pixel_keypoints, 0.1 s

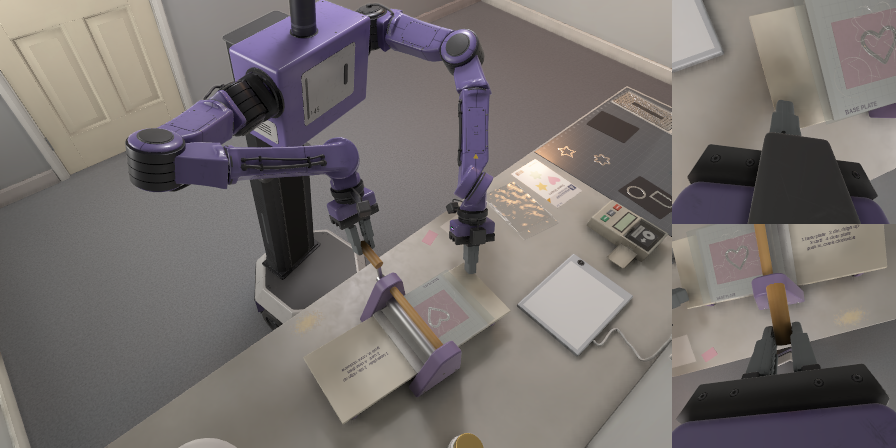R 60 47 959, 26 84 48, -85 43 -31, 22. L 333 107 1071, 7 94 32, -99 10 -8, 0. Camera 1832, 0 -63 -78

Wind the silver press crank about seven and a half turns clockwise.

R497498519515560516503569519 L633505513626572516634570516
